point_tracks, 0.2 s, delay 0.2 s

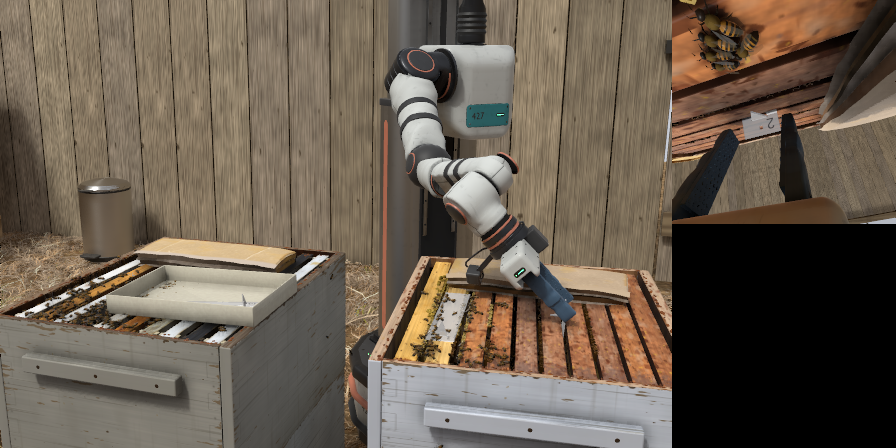R 351 114 1123, 69 72 -1, 25 -23 94, 57. Camera 987, 0 -97 -23
0: (508.3, 240.7, 1.124)
1: (563.2, 305.2, 1.087)
2: (560.9, 289.0, 1.159)

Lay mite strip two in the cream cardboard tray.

0: (508.2, 240.8, 1.123)
1: (562.7, 302.4, 1.099)
2: (561.2, 291.8, 1.146)
